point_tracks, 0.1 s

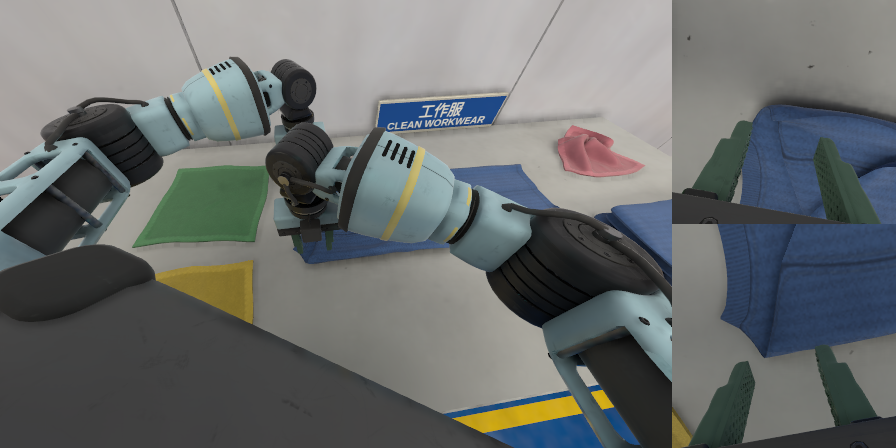R -44 43 464, 1 61 79, 99 -11 8, 47. L -79 -138 600, 1 62 79, 99 -12 8, 48. Base. Head 22 52. Camera 1255, 0 -61 -79
0: (307.3, 203.9, 0.370)
1: (296.8, 246.0, 0.462)
2: (329.9, 242.1, 0.467)
10: (298.5, 127.5, 0.505)
11: (317.7, 169.3, 0.603)
12: (291.8, 172.0, 0.597)
base: (0.000, 0.000, 0.000)
head: (0.384, 0.909)

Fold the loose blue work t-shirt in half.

0: (305.4, 207.2, 0.377)
1: (296.6, 248.1, 0.470)
2: (329.1, 243.9, 0.474)
10: (297.8, 131.8, 0.512)
11: (317.5, 172.3, 0.609)
12: (291.9, 175.2, 0.604)
